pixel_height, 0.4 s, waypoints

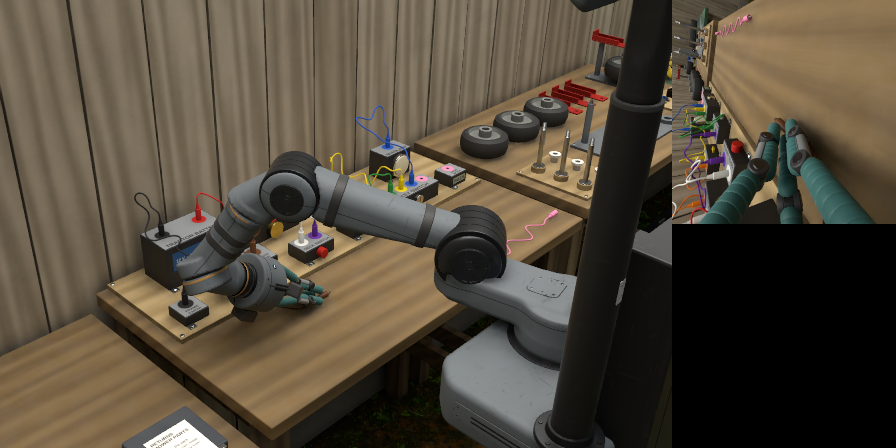R -35 918 1313, 61 55 57, 38 42 -82, 9. Base. Camera 937, 0 50 87, 100 -1 0

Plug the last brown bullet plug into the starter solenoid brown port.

R310268072498512521491
